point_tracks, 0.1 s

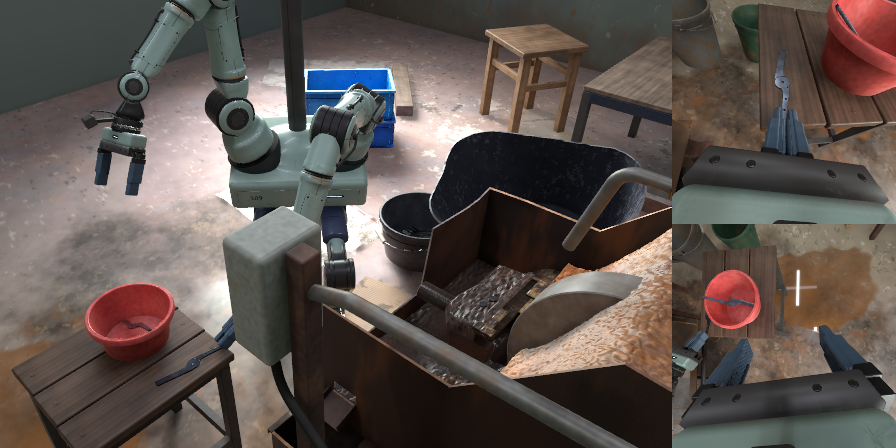R -499 -89 1369, -22 97 13, -84 -25 48, 94. L -242 251 1300, -66 75 -4, -57 -47 68, 6. Camera 1007, 0 -82 -58
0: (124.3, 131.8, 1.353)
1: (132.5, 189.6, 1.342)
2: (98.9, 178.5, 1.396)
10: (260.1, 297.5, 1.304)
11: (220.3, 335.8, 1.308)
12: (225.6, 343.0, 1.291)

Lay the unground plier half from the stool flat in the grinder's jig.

0: (124.4, 131.7, 1.353)
1: (132.6, 189.5, 1.341)
2: (99.0, 178.4, 1.396)
10: (276.4, 296.7, 1.308)
11: (235.8, 332.7, 1.317)
12: (239.2, 338.6, 1.303)
